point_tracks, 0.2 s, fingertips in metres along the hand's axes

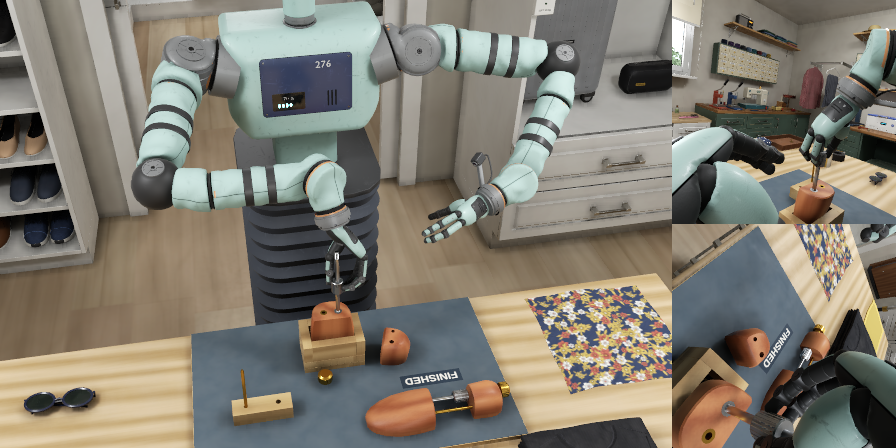R 4 109 1386, -34 91 24, 94 33 8, 16, tips 13 25 104, 21 53 105, 5 53 105. L 186 3 1466, -87 35 35, 22 -37 90, 81, tips 13 10 103, 18 -89 104, 3 -89 105. Base. Camera 1153, -1 -78 -62
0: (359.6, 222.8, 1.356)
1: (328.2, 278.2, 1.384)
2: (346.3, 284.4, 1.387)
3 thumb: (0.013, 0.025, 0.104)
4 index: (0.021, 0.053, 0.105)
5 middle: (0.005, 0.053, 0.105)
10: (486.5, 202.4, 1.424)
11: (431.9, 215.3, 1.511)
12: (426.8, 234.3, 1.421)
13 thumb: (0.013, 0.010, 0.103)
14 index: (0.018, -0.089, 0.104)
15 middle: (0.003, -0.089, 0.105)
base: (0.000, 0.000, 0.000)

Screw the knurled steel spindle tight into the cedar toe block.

0: (367.9, 230.6, 1.338)
1: (332.9, 278.3, 1.388)
2: (341.8, 285.0, 1.383)
3 thumb: (0.013, 0.047, 0.095)
4 index: (0.018, 0.042, 0.101)
5 middle: (0.005, 0.043, 0.100)
10: (486.5, 202.5, 1.424)
11: (431.9, 215.3, 1.511)
12: (426.8, 234.4, 1.420)
